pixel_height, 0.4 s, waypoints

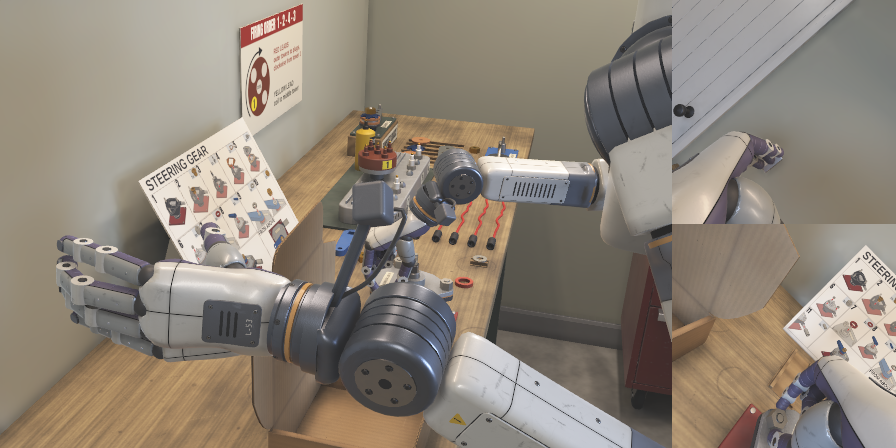R 98 617 1185, 0 100 0, -99 0 12, 10, tips 13 29 124, 17 64 125, 7 45 63, -10 43 56, -22 42 51. L -145 267 575, -58 -3 82, 81 9 58, 96, tips 15 12 123, 21 -106 124, 4 -106 125, -13 -107 122, -28 -104 102. Base. Camera 725, 1 39 92, 100 -2 0

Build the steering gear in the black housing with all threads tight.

R385280116500495500505t502496500i498504500m499499510r500499506l500498505 L144243458 B500500500
